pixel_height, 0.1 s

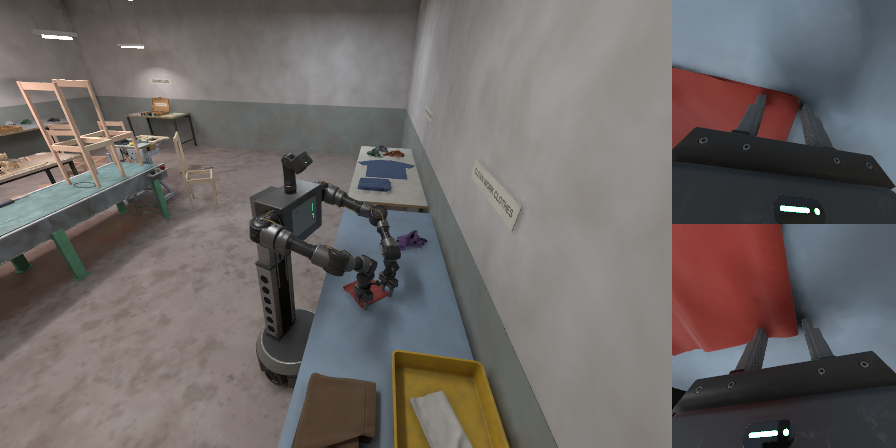R 169 1163 1113, -1 100 2, 57 2 -82, 50. L 319 1163 1214, 0 100 2, 57 1 -82, 49. Base. Camera 1180, 1 50 86, 100 -2 0

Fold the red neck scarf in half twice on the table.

R361304015500500500499 L386291015 B500500500
